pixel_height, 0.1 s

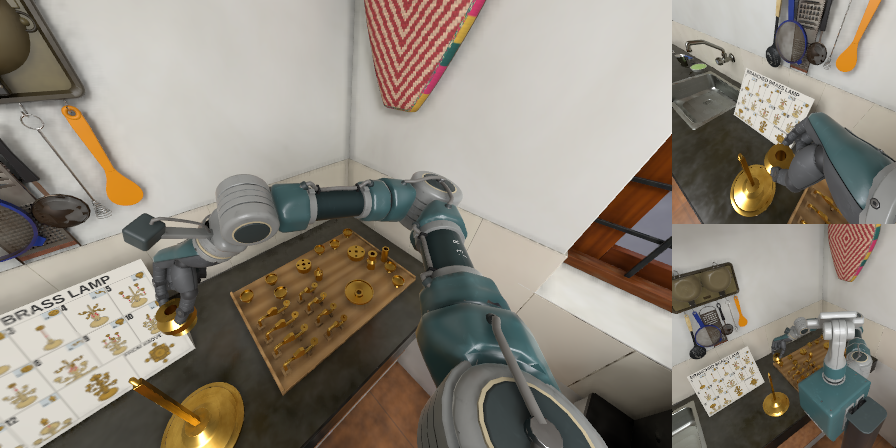R -261 326 198, -26 86 -43, -86 0 51, 18, tips 15 23 124, 15 68 125, 6 45 63, -10 43 56, -22 42 51. Base. Head -40 38. Camera 700, 0 62 79, 100 0 0

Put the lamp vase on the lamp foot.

R129331388500498500485t503520495i503478493m500500500r500500500l500500500 B500500500
